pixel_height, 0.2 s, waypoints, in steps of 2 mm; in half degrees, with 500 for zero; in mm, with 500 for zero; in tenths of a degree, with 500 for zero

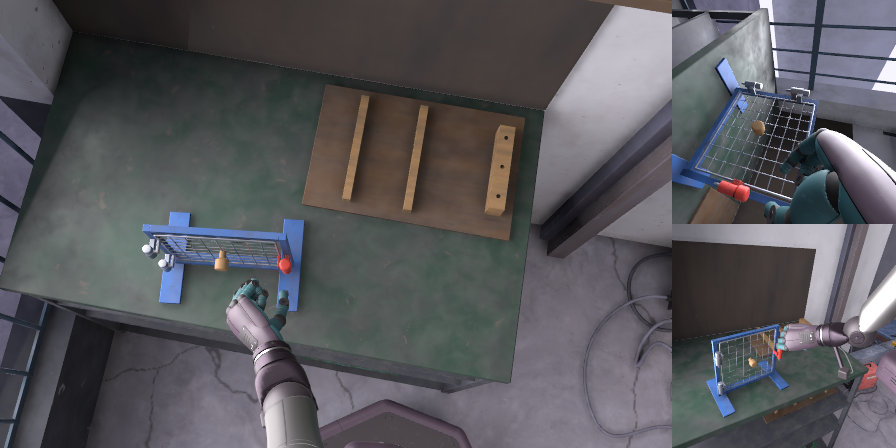R -115 1249 210, 30 58 76, -93 -1 37, 22, tips 15 21 124, 15 73 126, 6 43 74, -10 41 64, -22 40 58. Base. Camera 2282, 0 97 25, 100 0 0

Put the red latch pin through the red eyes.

R262296523500500500500t500500500i500500500m500500500r500500500l500500500 B500500500
